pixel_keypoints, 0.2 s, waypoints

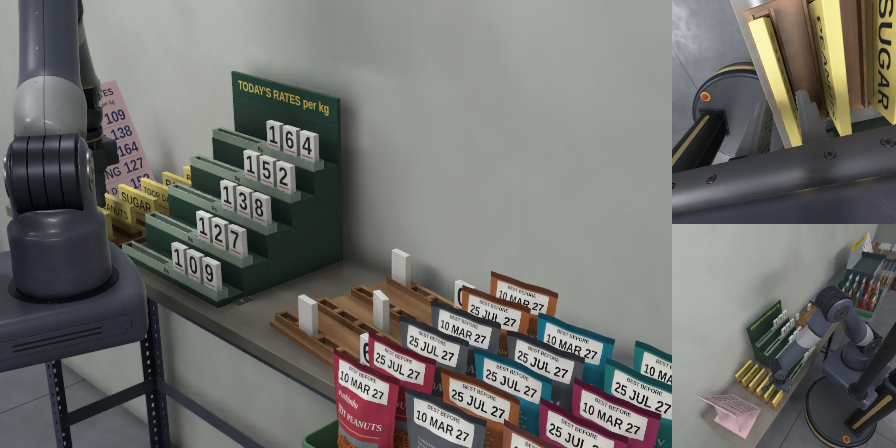R -472 -40 1973, 2 92 38, 73 -27 63, 27. Base. Camera 762, -2 -93 -37

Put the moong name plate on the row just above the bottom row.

R251388502247480502269471502 B500501500
